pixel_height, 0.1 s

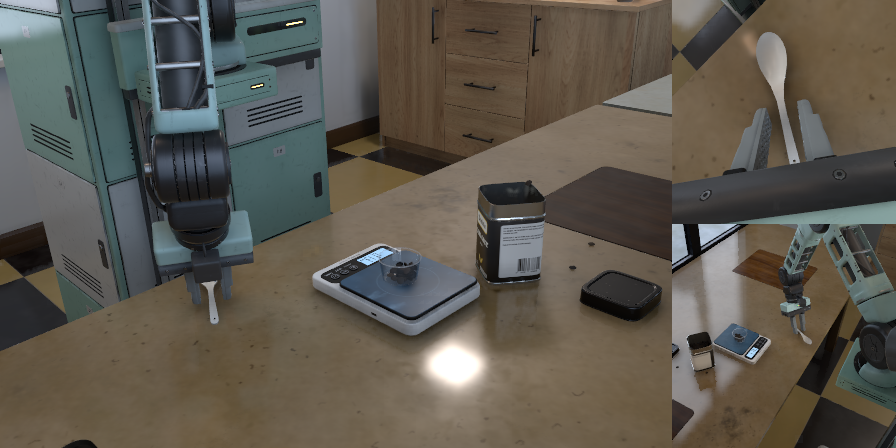R -184 443 787, -9 90 42, 98 0 22, 27. Camera 462, -2 41 91, 100 5 0

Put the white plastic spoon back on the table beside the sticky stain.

R210289020
